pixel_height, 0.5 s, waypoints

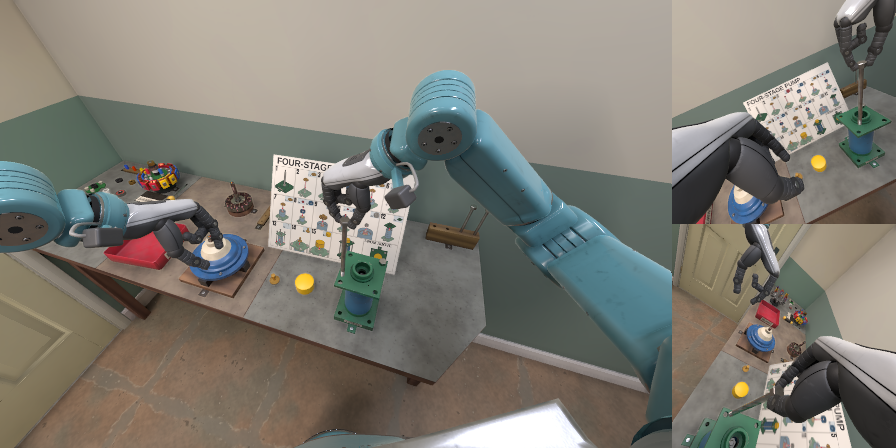R 16 309 313, 1 100 0, -83 0 55, 4, tips 15 33 124, 16 59 125, 7 44 63. L -214 344 268, 33 94 -8, -23 0 -97, 15, tips 15 -26 125, 15 -68 126, 7 -44 74. Base. Camera 685, 0 72 70, 100 0 0

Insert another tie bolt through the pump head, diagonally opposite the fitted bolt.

R341229352500499500496t502512496i502489496m500501500 L209251341500500500499t500500500i500500500m500500500
